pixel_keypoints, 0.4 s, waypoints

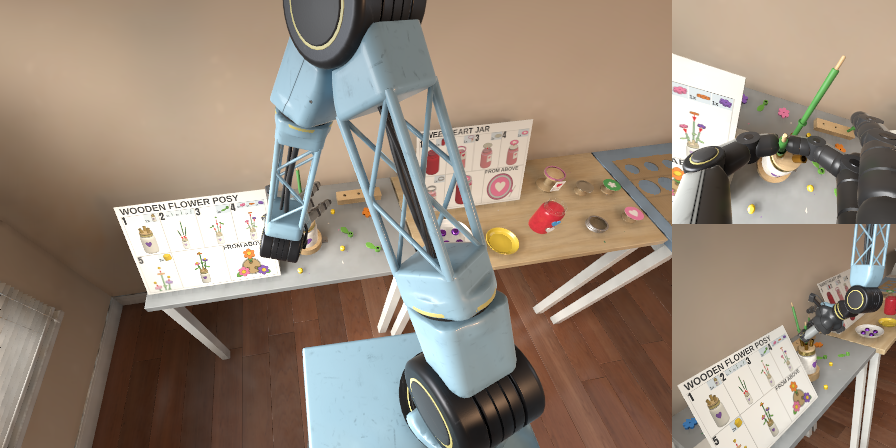R -134 -50 955, -7 -32 95, 93 -36 -5, 4, tips 0 -17 157, 30 96 176, 0 11 159, -30 105 172. Base. Camera 980, 0 -58 -82

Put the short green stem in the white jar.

R452492505452475504456472505t500506497i500500500m500489494r500504497 B500500500
